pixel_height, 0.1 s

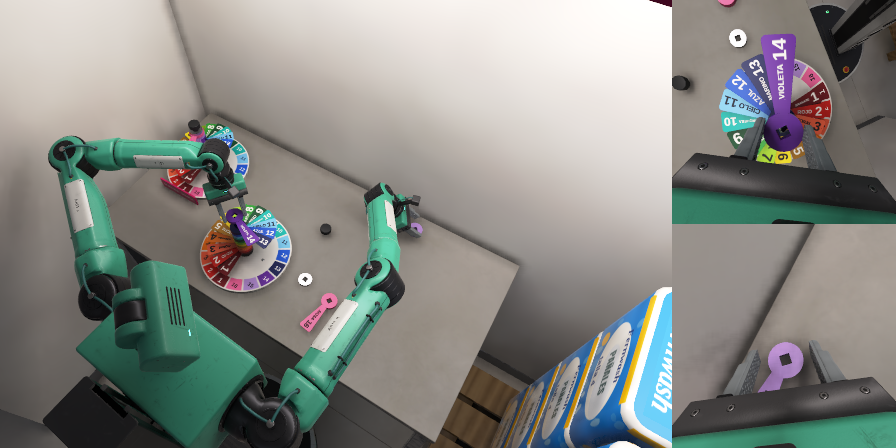R 258 1334 843, 65 76 1, 0 1 -100, 64. L -302 1149 764, 10 97 -24, -92 0 -38, 49. Base. Camera 1371, 0 84 54, 100 1 0

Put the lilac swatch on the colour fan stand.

R415226020500500500500 L234216213500500500494 B500500500
